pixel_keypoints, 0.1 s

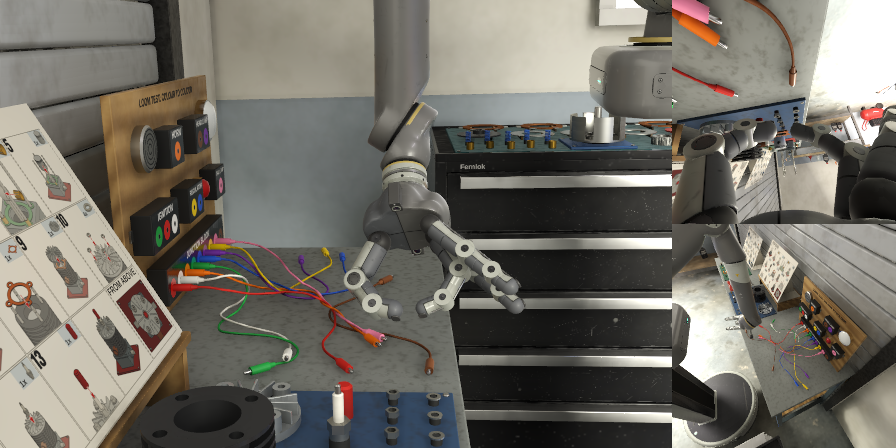R 90 111 924, -1 88 -47, 95 -14 -28, 16, tips 0 -21 158, 30 124 157, 0 18 160, -30 124 157. Base. Camera 411, -3 -97 -24

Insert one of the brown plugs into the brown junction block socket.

R586502493574634494600631495t500499501i500500500m500500500r500500500 B500500500
